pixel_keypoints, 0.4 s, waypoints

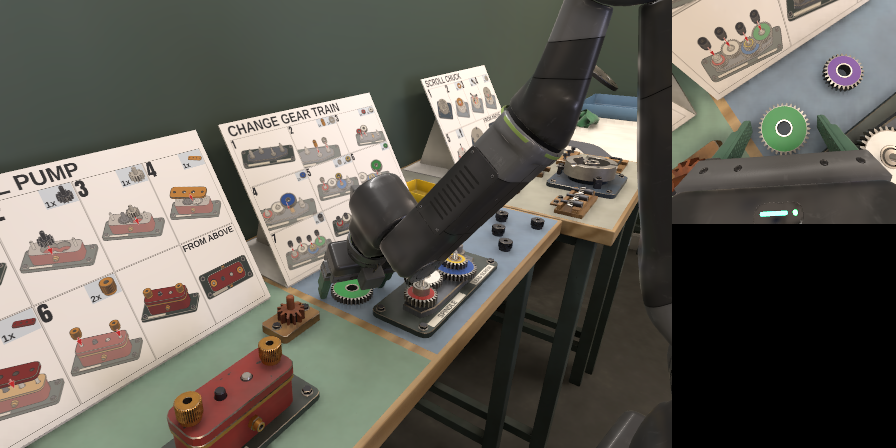R 27 103 788, -16 55 82, 95 -14 28, 92. Camera 442, -1 -91 -42

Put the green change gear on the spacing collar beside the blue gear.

R530537500493597505537583495
